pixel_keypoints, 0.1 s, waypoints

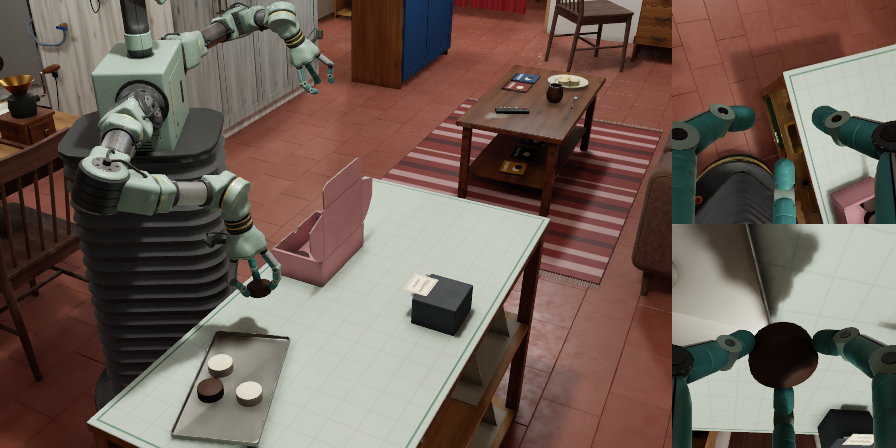R -177 135 1677, 20 85 49, 72 -47 51, 51, tips 0 -33 146, 29 17 146, -29 17 146. L -47 -432 2263, 46 69 57, 88 -25 -41, 50, tips 0 33 147, 29 -17 147, -29 -16 147. Base. Camera 1097, -1 -86 -50

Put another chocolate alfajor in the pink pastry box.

R431462512435538514454521509t500507498i491495497m510495497 L465241500495282499473295501t500500500i500500500m500500500 B500500500
